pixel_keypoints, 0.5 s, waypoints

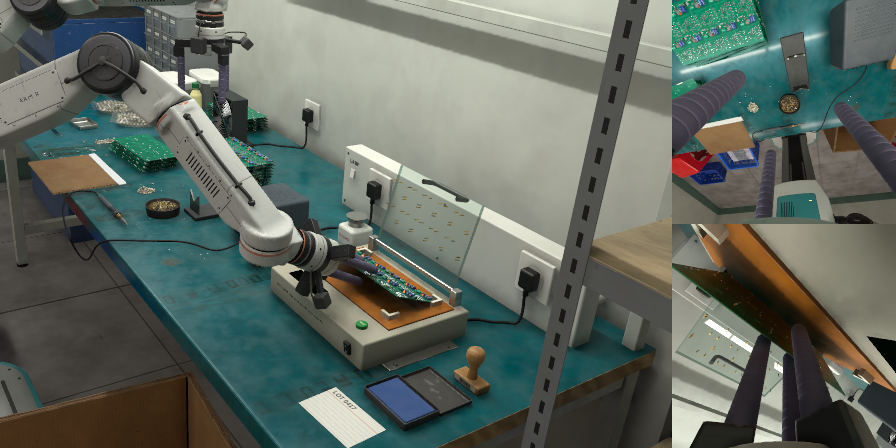R 52 88 1404, 70 27 66, -45 89 11, 31. L -301 -314 1759, -7 91 41, 56 38 -74, 116. Camera 748, 7 -91 -41

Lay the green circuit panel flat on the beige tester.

R488536503532564506516594500 L374227500
